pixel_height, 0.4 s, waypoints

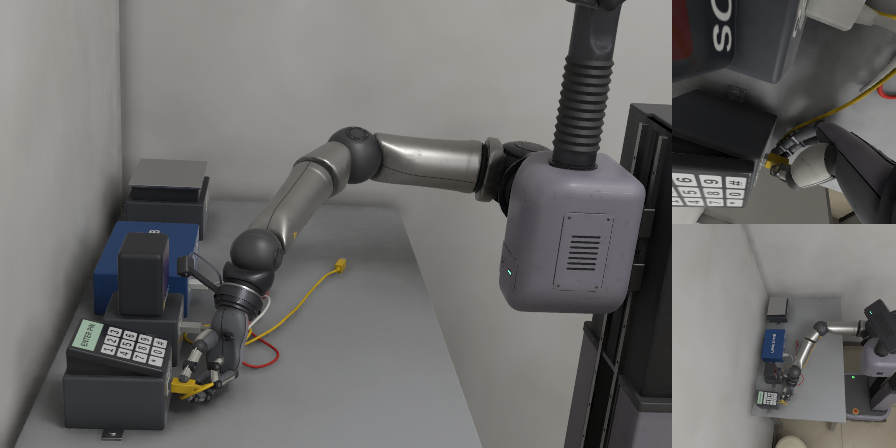R -151 608 1025, -47 12 -87, 19 98 3, 7, tips 8 32 103, 20 50 106, 6 53 106, -8 35 50. Base. Camera 649, 2 35 94, 100 -6 0

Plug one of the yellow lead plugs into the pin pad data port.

R183380041500500500514t505491501i500506499m499502499r500499505 B500500500
